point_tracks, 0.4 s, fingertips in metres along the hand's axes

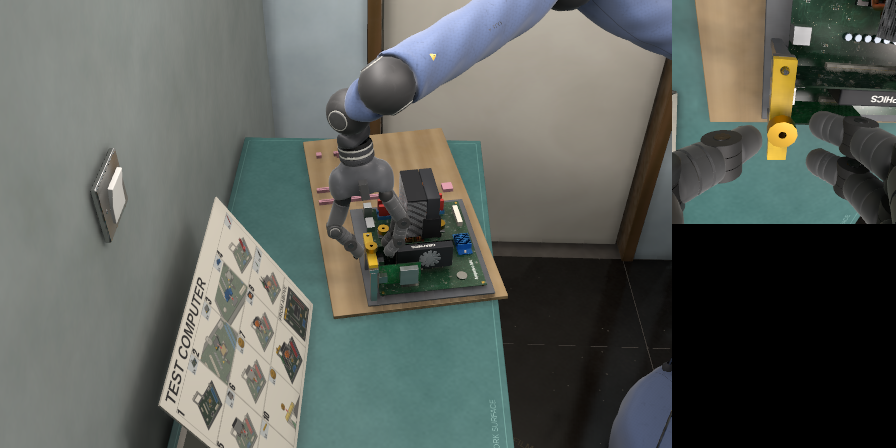R 65 38 1470, 16 84 52, 98 -20 1, 33, tips 0 -28 176, 15 28 178, -15 28 178. Base. Camera 1939, -3 -74 -67
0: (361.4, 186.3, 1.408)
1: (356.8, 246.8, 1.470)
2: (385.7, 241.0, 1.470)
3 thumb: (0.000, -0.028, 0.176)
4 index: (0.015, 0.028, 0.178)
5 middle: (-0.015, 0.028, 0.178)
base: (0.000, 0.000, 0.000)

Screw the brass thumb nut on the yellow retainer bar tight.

0: (358.7, 187.2, 1.411)
1: (358.8, 248.1, 1.470)
2: (381.7, 243.1, 1.470)
3 thumb: (0.000, -0.020, 0.175)
4 index: (0.015, 0.021, 0.177)
5 middle: (-0.015, 0.022, 0.177)
